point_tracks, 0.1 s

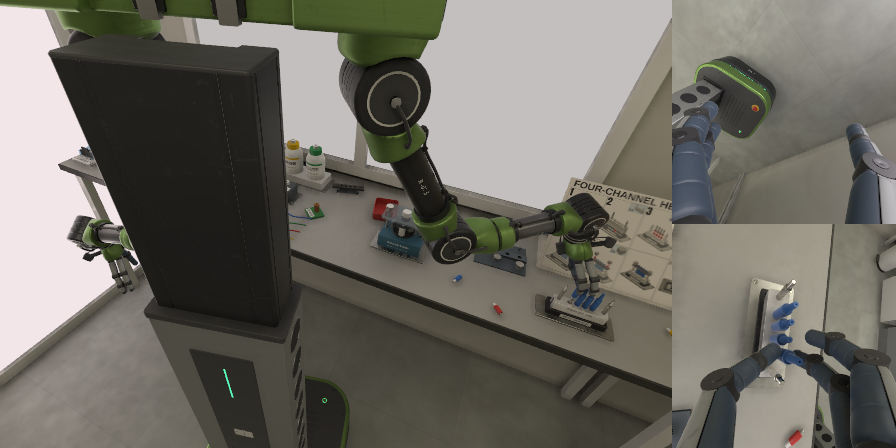R 657 166 947, 27 94 21, -20 27 -94, 16, tips 0 -12 145, 12 30 146, -12 13 148. L -688 169 1188, 19 81 55, -31 -48 82, 126, tips 0 75 145, 12 -74 147, -12 -74 147. Base. Camera 1663, 4 -78 -63
0: (575.4, 243.5, 0.922)
1: (578.0, 282.2, 0.964)
2: (584.0, 288.1, 0.931)
3: (0.000, -0.012, 0.145)
4: (0.012, 0.030, 0.146)
5: (-0.012, 0.013, 0.148)
10: (110.2, 245.5, 1.122)
11: (133.1, 261.1, 1.248)
12: (125.8, 287.1, 1.127)
13: (0.000, 0.075, 0.145)
14: (0.012, -0.074, 0.147)
15: (-0.012, -0.074, 0.147)
base: (0.000, 0.000, 0.000)

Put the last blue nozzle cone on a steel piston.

0: (572.0, 248.7, 0.934)
1: (575.9, 288.0, 0.969)
2: (579.3, 291.5, 0.950)
3: (0.000, -0.008, 0.144)
5: (-0.012, 0.008, 0.147)
10: (110.2, 245.5, 1.122)
11: (133.1, 261.1, 1.247)
12: (125.8, 287.1, 1.127)
